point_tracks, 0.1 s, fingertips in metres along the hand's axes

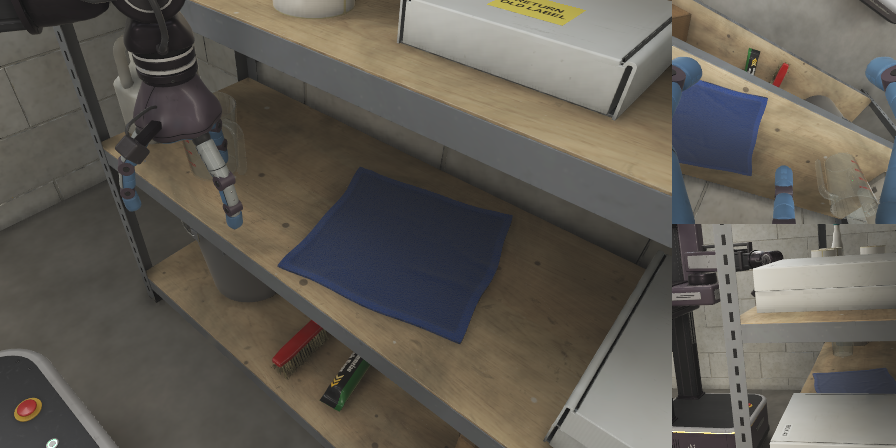R -169 -42 632, 0 74 67, -72 -47 52, 130, tips 0 -73 147, 63 37 147, -63 37 147. Camera 1176, 1 -74 -67
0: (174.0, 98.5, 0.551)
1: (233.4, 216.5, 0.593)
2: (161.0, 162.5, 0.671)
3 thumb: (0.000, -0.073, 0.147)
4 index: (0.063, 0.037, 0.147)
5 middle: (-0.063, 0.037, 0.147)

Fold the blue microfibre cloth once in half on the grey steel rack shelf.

0: (175.6, 97.3, 0.551)
1: (229.5, 214.2, 0.591)
2: (183.7, 159.4, 0.676)
3 thumb: (0.000, -0.066, 0.146)
4 index: (0.055, 0.032, 0.147)
5 middle: (-0.055, 0.032, 0.147)
